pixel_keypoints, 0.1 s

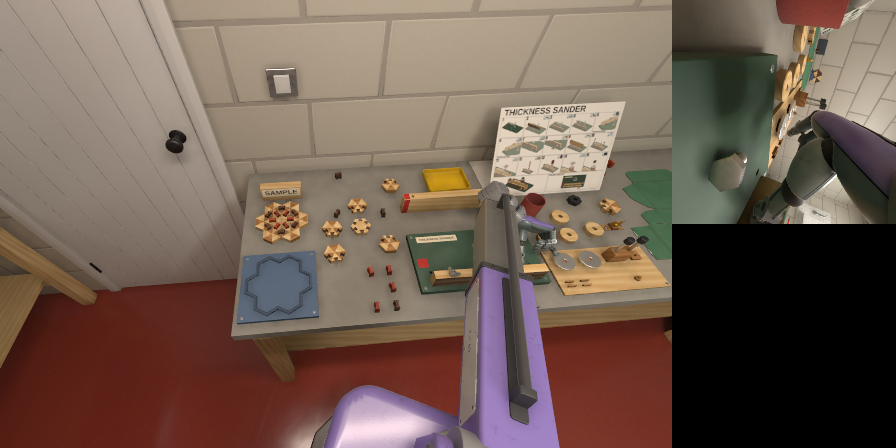R 600 97 915, 18 98 -8, 98 -17 13, 65, tips 15 -10 122, 16 103 119, 6 36 86, -9 32 78, -18 32 70. Base. Camera 831, 0 -60 -80

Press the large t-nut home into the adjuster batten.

R694491496691554495715547494t500500500i500500500m500500500r500500500l500501500 B500500500
